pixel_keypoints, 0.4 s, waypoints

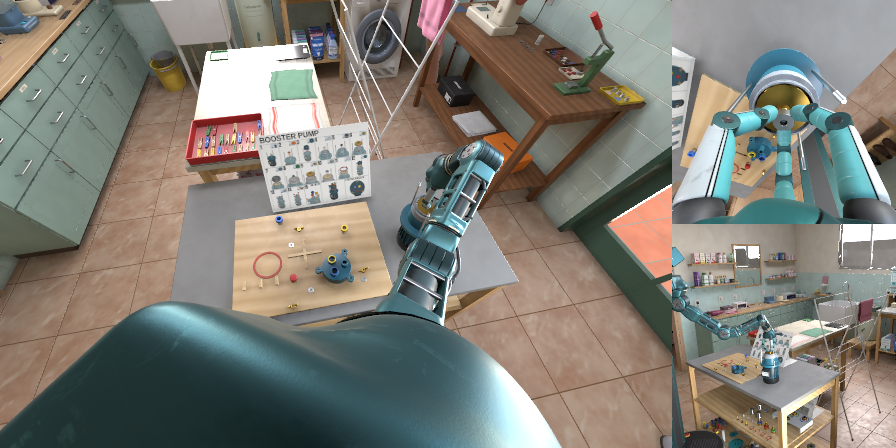R 293 -71 779, -1 54 84, 22 82 -53, 19, tips 0 -18 152, 15 9 152, -16 9 152. Base. Head 34 57. Camera 866, 0 -54 -84

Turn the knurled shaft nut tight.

R608422500595460495594469505t500511494i486492492m517490490 B500500500
